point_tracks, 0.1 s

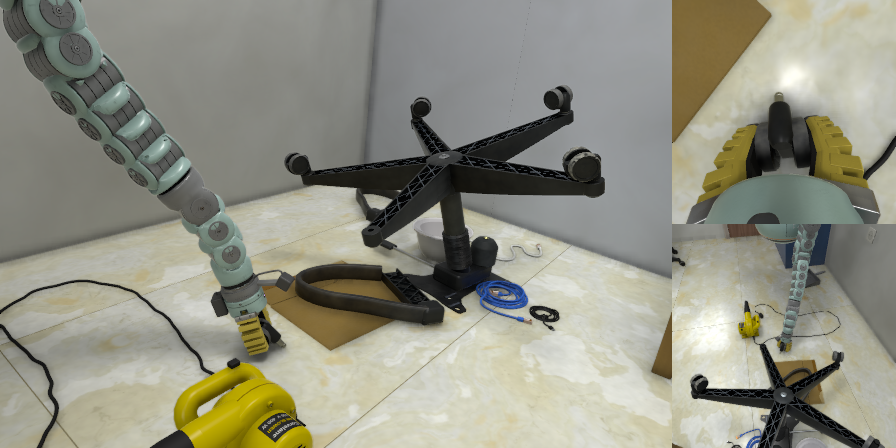R -141 210 921, 27 90 35, 3 36 -93, 42. Camera 552, 6 -93 -35
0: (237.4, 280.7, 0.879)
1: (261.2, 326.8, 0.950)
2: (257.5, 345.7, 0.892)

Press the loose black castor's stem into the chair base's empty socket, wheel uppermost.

0: (237.1, 274.2, 0.876)
1: (260.6, 322.1, 0.943)
2: (257.8, 337.8, 0.894)
